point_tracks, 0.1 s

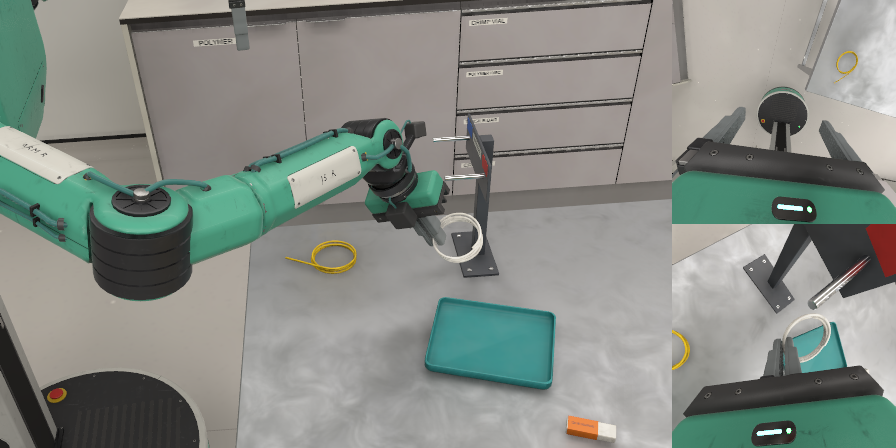R 152 19 1142, 51 61 61, 81 -11 -57, 4. L -162 -333 1268, 5 80 59, 15 58 -80, 110. Camera 1698, -5 -81 -59
0: (398.0, 185.6, 1.069)
1: (427.1, 236.1, 1.149)
2: (441.1, 234.5, 1.135)
10: (230.3, -43.5, 1.197)
11: (241.8, 42.7, 1.216)
12: (237.8, 14.5, 1.320)

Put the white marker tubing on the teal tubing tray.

0: (417.7, 193.0, 1.050)
1: (435.3, 251.5, 1.127)
2: (451.7, 250.3, 1.115)
10: (230.4, -43.5, 1.197)
11: (241.9, 42.7, 1.216)
12: (237.9, 14.6, 1.320)
